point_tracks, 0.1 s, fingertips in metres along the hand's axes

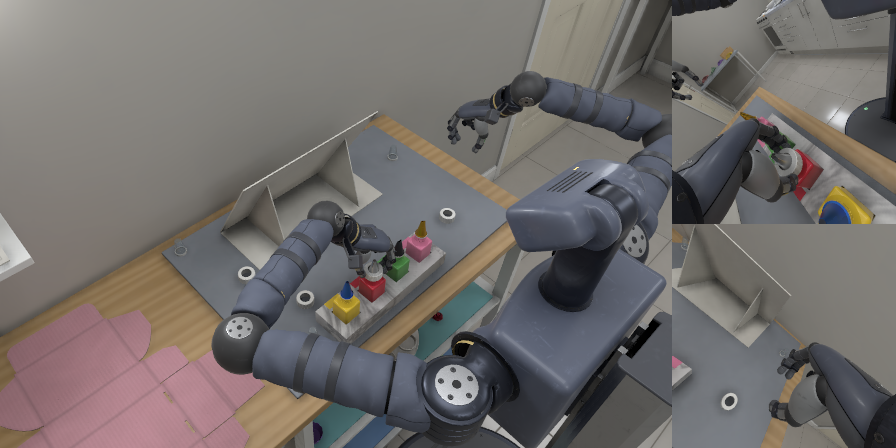R 315 -197 1362, -1 67 74, -74 -50 45, 40, tips 14 19 124, 24 74 125, 6 74 125, -10 40 66, -21 39 59. L 83 102 1251, 0 67 74, -92 29 -26, 33, tips 15 -23 124, 24 -72 125, 6 -71 125, -10 -43 56, -22 -41 51. Base. Camera 1985, 1 -67 -74
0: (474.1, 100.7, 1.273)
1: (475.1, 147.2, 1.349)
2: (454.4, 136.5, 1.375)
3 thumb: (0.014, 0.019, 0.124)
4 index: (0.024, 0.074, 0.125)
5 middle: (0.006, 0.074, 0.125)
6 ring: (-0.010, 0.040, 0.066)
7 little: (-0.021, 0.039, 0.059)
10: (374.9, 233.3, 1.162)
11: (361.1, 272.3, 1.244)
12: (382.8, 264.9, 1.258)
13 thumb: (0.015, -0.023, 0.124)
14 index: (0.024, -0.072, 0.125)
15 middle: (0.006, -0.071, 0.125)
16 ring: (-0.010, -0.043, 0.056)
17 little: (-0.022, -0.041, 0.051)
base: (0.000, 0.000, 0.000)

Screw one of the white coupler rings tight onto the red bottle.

0: (474.6, 100.3, 1.273)
1: (475.5, 146.8, 1.349)
2: (454.9, 136.1, 1.376)
3 thumb: (0.015, 0.019, 0.124)
7 little: (-0.021, 0.039, 0.060)
10: (375.5, 233.2, 1.163)
11: (364.1, 268.3, 1.252)
12: (381.4, 268.9, 1.251)
13 thumb: (0.017, -0.049, 0.116)
14 index: (0.022, -0.059, 0.122)
15 middle: (0.006, -0.060, 0.121)
17 little: (-0.021, -0.041, 0.051)
